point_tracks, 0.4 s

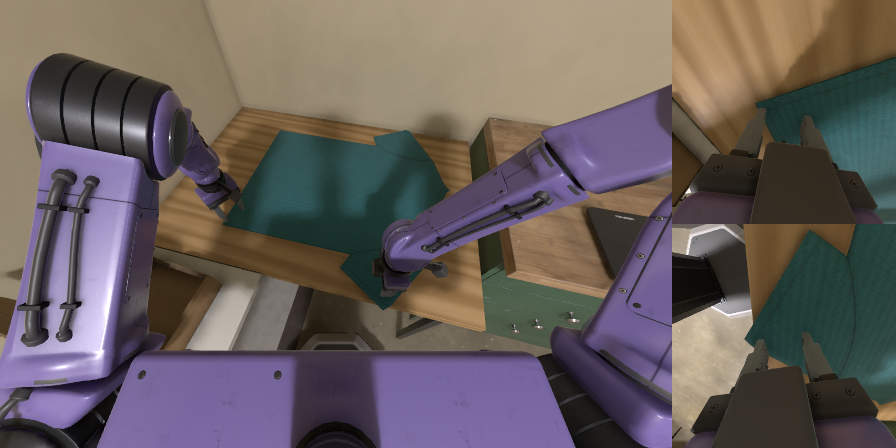R 129 149 579, 0 53 85, 2 -85 53, 50. L -324 -40 697, 0 54 84, 70 -61 39, 50. Base. Head 0 58. Camera 606, 0 -53 -85
0: (395.1, 262.9, 0.478)
1: (386.1, 294.3, 0.561)
2: (383.5, 267.8, 0.598)
10: (213.4, 184.0, 0.596)
11: (240.7, 203.8, 0.711)
12: (221.0, 217.0, 0.684)
base: (0.000, 0.000, 0.000)
head: (0.001, 1.011)

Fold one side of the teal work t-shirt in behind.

0: (394.0, 264.8, 0.488)
1: (385.4, 295.3, 0.571)
2: (382.9, 269.2, 0.608)
10: (215.7, 187.2, 0.606)
11: (242.3, 206.2, 0.721)
12: (222.8, 219.3, 0.694)
